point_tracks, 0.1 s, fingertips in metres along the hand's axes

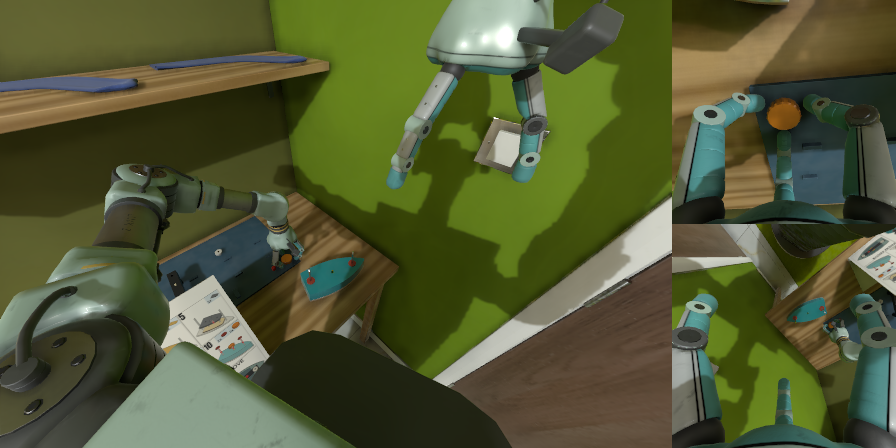R 131 -83 270, 0 72 70, -91 -30 30, 142, tips 0 -82 147, 71 41 147, -71 41 147. L -175 121 797, -1 72 69, -37 64 -67, 48, tips 0 32 147, 28 -16 146, -28 -16 146. Base. Camera 667, 0 -72 -70
0: (492.7, 20.1, 0.186)
1: (521.7, 169.2, 0.246)
2: (379.0, 141.8, 0.295)
3 thumb: (0.000, -0.082, 0.147)
4 index: (0.071, 0.041, 0.147)
5 middle: (-0.071, 0.041, 0.147)
10: (280.3, 233.8, 0.714)
11: (280.7, 264.3, 0.774)
12: (290.6, 250.0, 0.820)
13 thumb: (0.000, 0.032, 0.147)
14 index: (0.028, -0.016, 0.146)
15 middle: (-0.028, -0.016, 0.146)
base: (0.000, 0.000, 0.000)

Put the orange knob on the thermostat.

0: (492.9, 19.8, 0.186)
1: (521.9, 169.2, 0.245)
2: (379.0, 141.7, 0.294)
10: (280.1, 233.8, 0.714)
11: (280.7, 264.2, 0.774)
12: (290.4, 250.2, 0.819)
13 thumb: (0.000, 0.030, 0.147)
14 index: (0.026, -0.015, 0.146)
15 middle: (-0.026, -0.015, 0.146)
